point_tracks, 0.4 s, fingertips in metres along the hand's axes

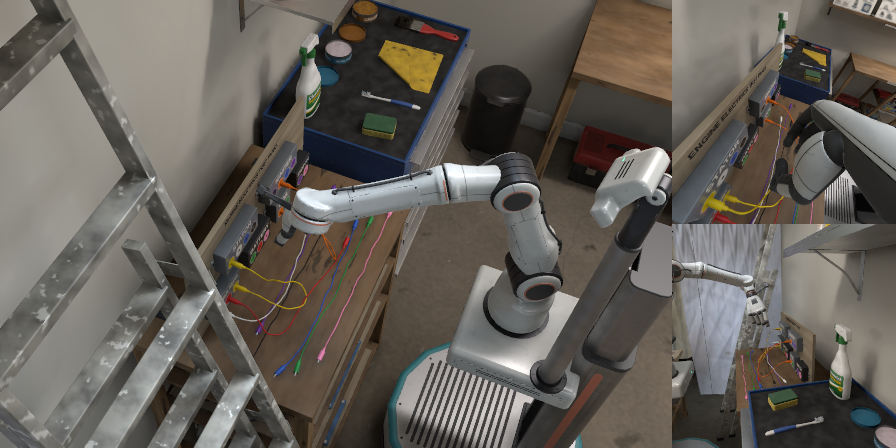R -120 18 1855, -42 54 73, 40 -62 68, 13, tips 24 43 155, 25 91 157, 9 63 101, -14 57 93, -31 57 82. Base. Camera 1737, 5 -61 -79
0: (304.8, 202.6, 1.768)
1: (282.5, 234.5, 1.844)
2: (288.5, 226.1, 1.867)
3 thumb: (0.024, 0.043, 0.155)
4 index: (0.025, 0.091, 0.157)
5 middle: (0.009, 0.063, 0.101)
6 ring: (-0.014, 0.057, 0.093)
7 little: (-0.031, 0.057, 0.082)
base: (0.000, 0.000, 0.000)

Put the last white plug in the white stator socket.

0: (333.8, 166.0, 1.808)
1: (311.2, 197.5, 1.889)
2: (319.2, 186.9, 1.915)
3 thumb: (0.024, 0.037, 0.154)
4 index: (0.024, 0.097, 0.157)
5 middle: (0.009, 0.063, 0.104)
6 ring: (-0.014, 0.057, 0.094)
7 little: (-0.030, 0.056, 0.084)
